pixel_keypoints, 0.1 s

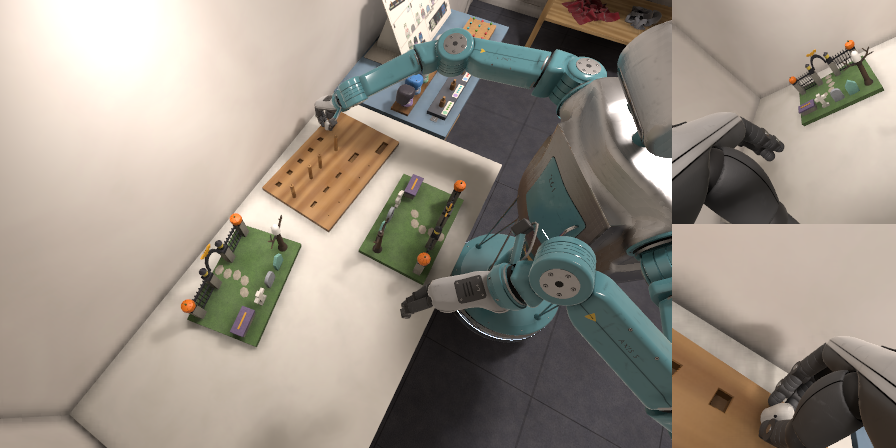R -30 -336 1182, 3 45 89, -71 -62 34, 14, tips 15 31 124, 21 59 126, 4 60 125. L 183 142 616, 2 45 89, 100 -9 2, 96, tips 15 12 123, 21 -106 124, 4 -106 125. Base. Camera 941, -2 -45 -89

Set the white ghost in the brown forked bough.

R488300472493345476488341472t501508498i500495498m500498499 L622588500 B500500500
